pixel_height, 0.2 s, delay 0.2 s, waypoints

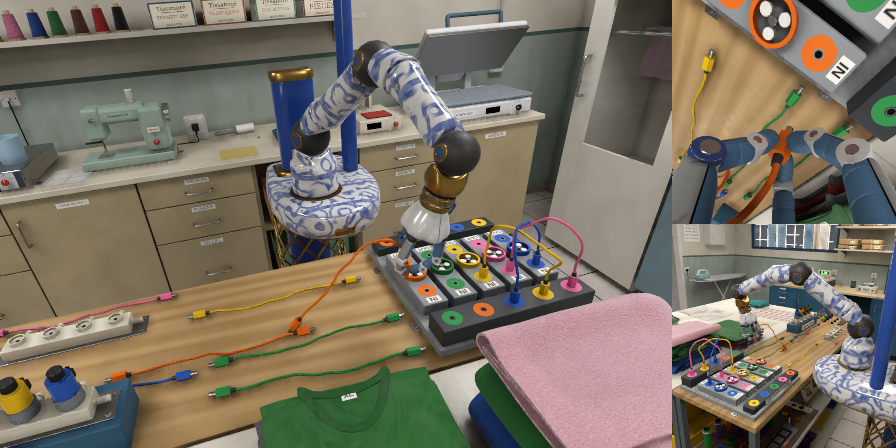R 112 467 654, -29 95 10, 31 19 -93, 9, tips 0 -14 144, 9 6 143, -12 6 144. Base. Camera 612, -3 48 88, 100 7 0

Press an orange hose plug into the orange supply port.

R434267147498449497507t498527482i478486483m530478473 B500500500
